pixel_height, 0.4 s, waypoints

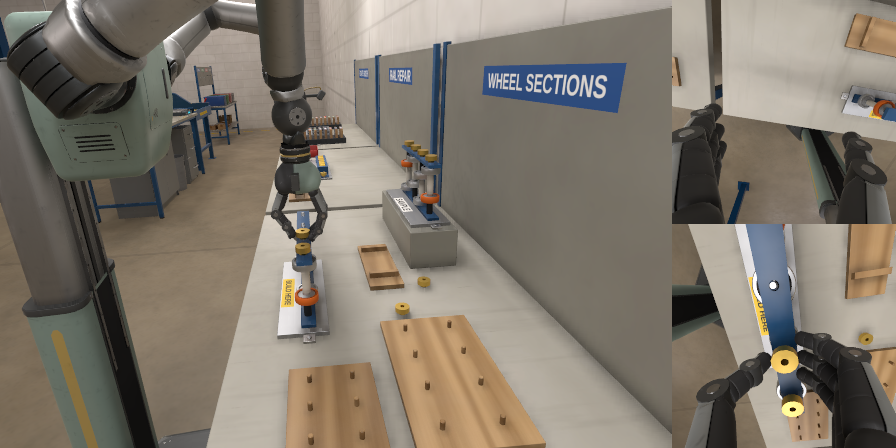R -86 313 817, 1 100 0, 100 -1 1, 26, tips 0 -22 145, 23 21 147, 0 22 147, -23 21 147. L -126 187 1244, 0 100 0, 18 0 -98, 126, tips 0 76 145, 23 -74 147, 0 -74 147, -23 -74 147. Base. Camera 488, -2 35 94, 100 5 0

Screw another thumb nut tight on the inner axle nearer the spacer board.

R301229174500587499481t500526488i500487495m500484494r500487495 L295137301500500501500 B500500500
